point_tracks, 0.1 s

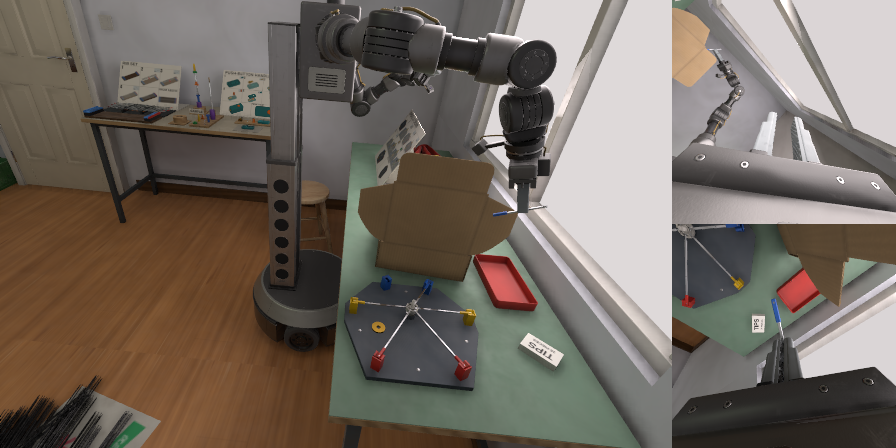R 402 -39 729, 26 82 51, 44 -57 70, 3. L 410 -615 1341, 34 27 -90, 58 -82 -2, 22. Base. Camera 1395, 7 -85 -52
0: (523.0, 153.0, 0.669)
1: (521.7, 207.6, 0.721)
2: (522.3, 201.9, 0.737)
10: (421.6, 71.5, 1.449)
11: (442.1, 62.9, 1.341)
12: (435.9, 71.7, 1.342)
base: (0.000, 0.000, 0.000)

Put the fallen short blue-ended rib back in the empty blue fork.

0: (502.7, 175.3, 0.672)
1: (495.9, 226.5, 0.734)
2: (498.7, 221.3, 0.746)
10: (421.6, 71.4, 1.449)
11: (442.0, 62.9, 1.340)
12: (435.8, 71.7, 1.341)
